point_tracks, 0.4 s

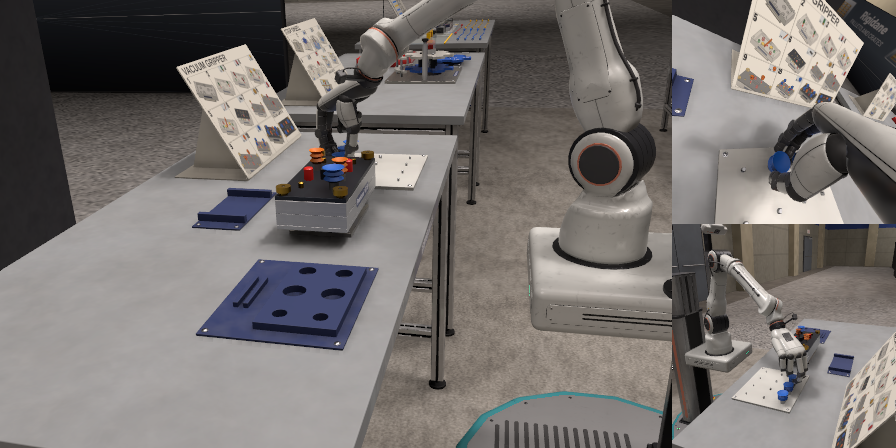R 9 -167 1579, 4 93 37, -65 -25 71, 33, tips 21 38 177, 34 91 179, 9 92 178, -14 57 94, -30 56 85. Base. Camera 468, -4 -93 -37
0: (336.8, 101.4, 1.535)
1: (346.3, 154.1, 1.560)
2: (331.7, 150.1, 1.598)
3: (0.021, 0.038, 0.177)
4: (0.034, 0.091, 0.179)
5: (0.009, 0.092, 0.178)
6: (-0.014, 0.057, 0.094)
7: (-0.030, 0.056, 0.085)
base: (0.000, 0.000, 0.000)

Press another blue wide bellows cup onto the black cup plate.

0: (336.8, 101.6, 1.535)
1: (343.8, 153.5, 1.567)
2: (334.1, 150.9, 1.592)
3: (0.024, 0.065, 0.169)
4: (0.032, 0.078, 0.174)
5: (0.008, 0.081, 0.173)
6: (-0.014, 0.057, 0.090)
7: (-0.029, 0.056, 0.081)
